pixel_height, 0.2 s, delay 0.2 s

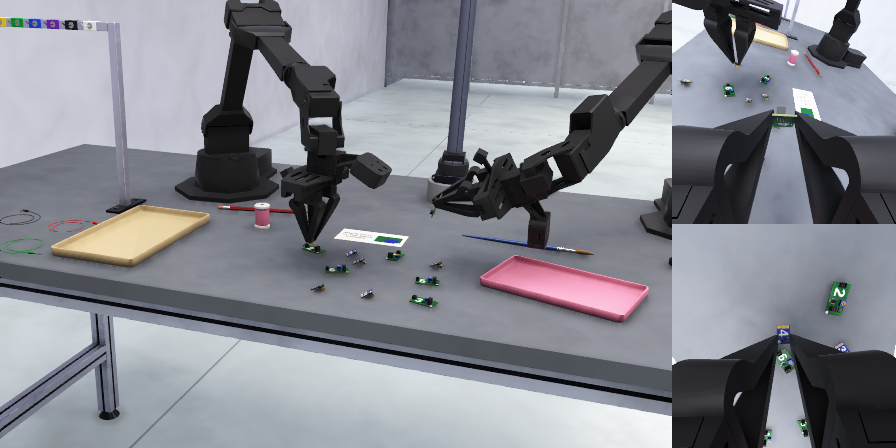R -27 360 1076, -4 100 5, 46 -2 89, 11. L 173 306 1092, -79 43 44, 38 -22 90, 19. Camera 413, 1 30 95, 100 -2 0

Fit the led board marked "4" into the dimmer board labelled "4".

R365205097495497464490 L442200107500500500490
